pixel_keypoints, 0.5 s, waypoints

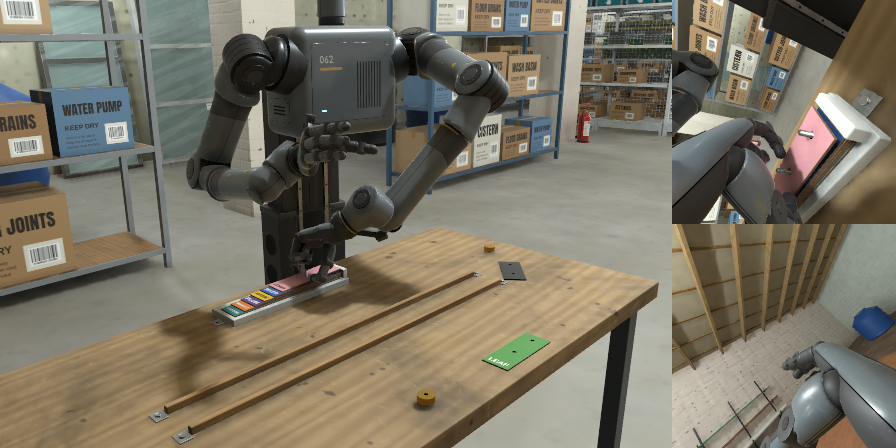R 35 -137 1021, 90 5 -44, -44 -10 -89, 96, tips 17 -13 122, 29 106 123, 6 107 125, -18 107 121. L -74 115 1326, -40 91 -8, 74 27 -62, 27, tips 17 -17 108, 27 -76 109, 6 -45 63, -14 -43 56. Base. Camera 525, -2 -96 -28

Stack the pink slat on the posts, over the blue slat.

R458378500 L487501499471580502460573495t503486496i499514495m500500501r500500500 B500500500
